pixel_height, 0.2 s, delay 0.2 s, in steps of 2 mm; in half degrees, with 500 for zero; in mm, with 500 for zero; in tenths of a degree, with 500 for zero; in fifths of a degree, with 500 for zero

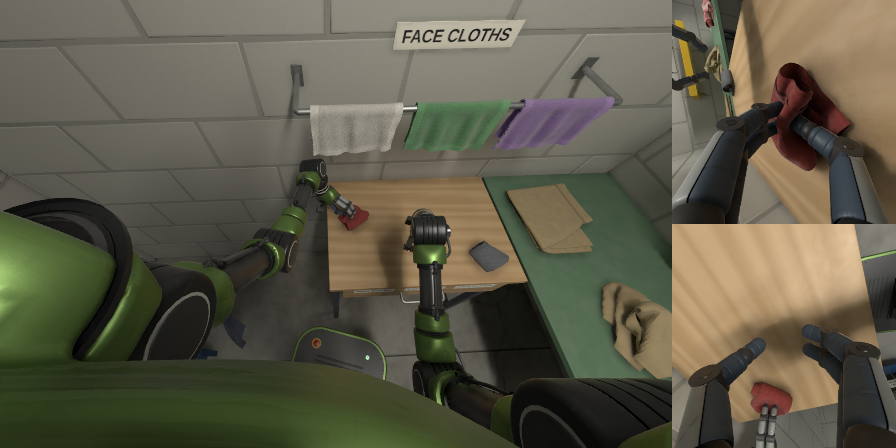R 258 730 362, 3 100 8, -34 9 -94, 40, tips 0 -29 145, 12 28 147, -12 28 147. L 55 799 504, 75 53 -39, -47 85 24, 3, tips 0 13 144, 12 -8 148, -12 -7 148. Base. Head 14 60. Camera 1637, 0 87 50, 100 0 0

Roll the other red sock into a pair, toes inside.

R411238454500500500501t500500500i500501501m500500500 L350203419501483502497t500474486i500525487m500524487 B500500500
